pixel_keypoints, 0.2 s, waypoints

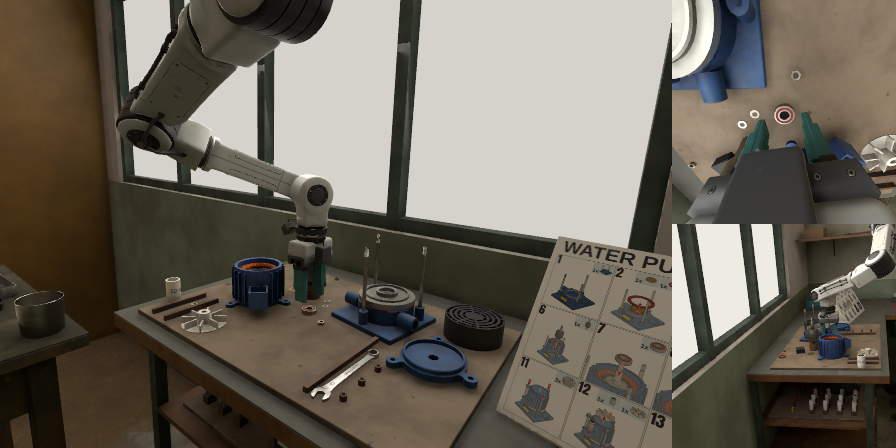R -59 154 844, -4 98 20, -61 13 -78, 48. Base. Camera 378, 4 -98 -20

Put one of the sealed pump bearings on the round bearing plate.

R474530502 B500500500
